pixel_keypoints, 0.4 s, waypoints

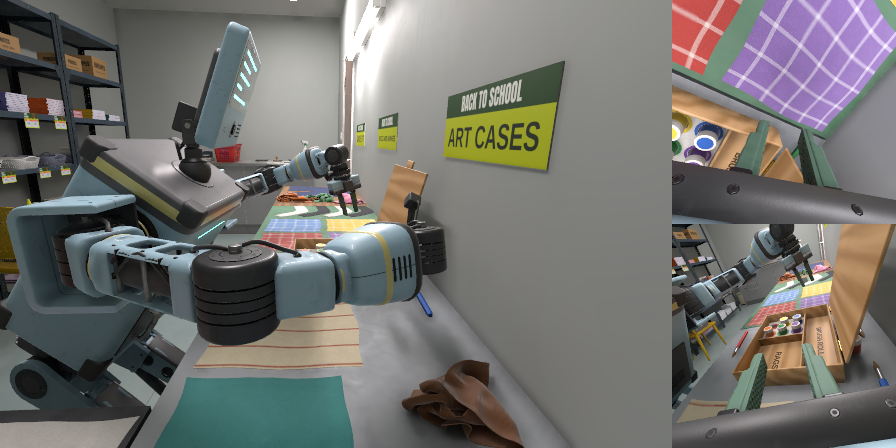R 86 32 772, -28 -5 96, 96 0 28, 40. L 53 -51 1290, 24 94 24, 89 -31 33, 34. Base. Camera 398, 2 -97 -23

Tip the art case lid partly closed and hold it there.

R589517593567495593591505571 L512430538526473532512477545 B500500500
